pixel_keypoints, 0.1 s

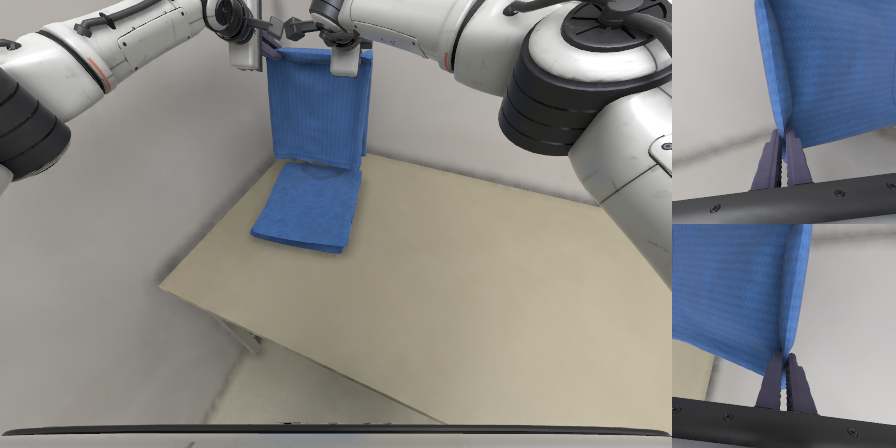R 46 -388 570, 17 -35 92, 9 -92 -37, 7. L -147 -416 594, 17 -35 92, -9 92 37, 7. Base. Head 0 50. Camera 1370, 0 -64 -77

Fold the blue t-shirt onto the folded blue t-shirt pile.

R513234552520256533520240535 L420226550443248532443234534 B500500500
